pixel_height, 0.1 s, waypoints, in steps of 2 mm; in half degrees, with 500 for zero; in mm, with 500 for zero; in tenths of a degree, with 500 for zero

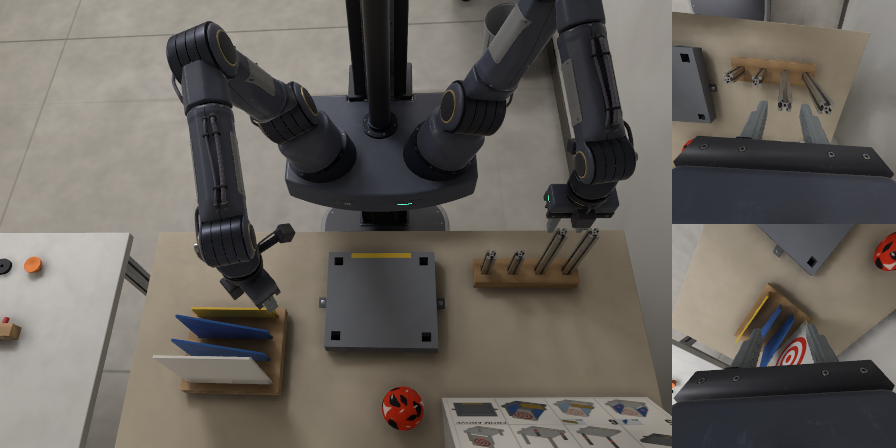R -228 935 346, 0 100 0, 65 0 -76, 57. L 351 975 478, 0 100 0, 100 0 -4, 42. Base. Camera 2072, -8 89 46, 100 9 0

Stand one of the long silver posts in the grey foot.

R248303568500519500493 L564225548500500500500 B500500500
